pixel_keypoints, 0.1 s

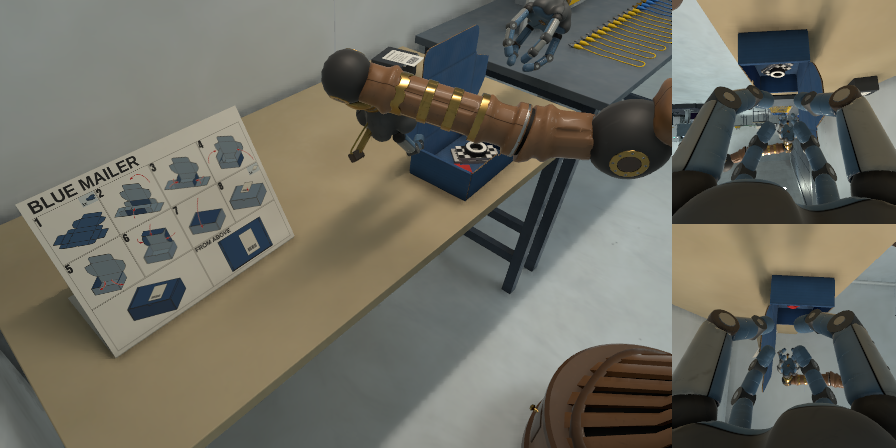R 488 -441 1303, -55 83 5, 21 19 -96, 44, tips 0 -32 179, 32 0 179, 0 32 179, -31 0 179. L 162 -207 1009, 51 8 85, -84 25 48, 43, tips 0 32 179, 32 0 179, 0 -31 179, -32 0 179. Base. Camera 748, -1 -74 -68

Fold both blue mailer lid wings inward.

R700195499666254502682249496t500500500i500500500m500500500r500500500 L542325512552358512582341510t500501500i500500500m500500500r500500499 B500500500
